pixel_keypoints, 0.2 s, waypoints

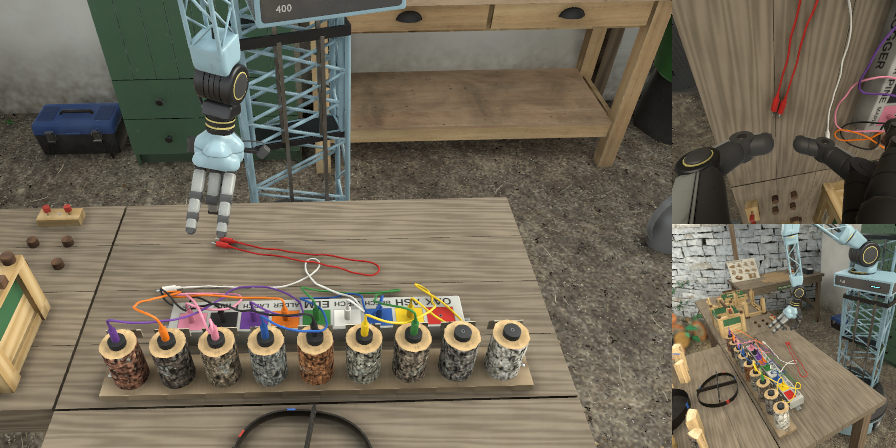R -257 -42 1272, -13 85 52, -1 52 -86, 22, tips 0 -24 158, 30 125 157, 0 21 160, -30 125 157. Camera 1751, -1 -73 -69

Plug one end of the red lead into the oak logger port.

R384396501385465499381477503t500500500m500500500r500500500
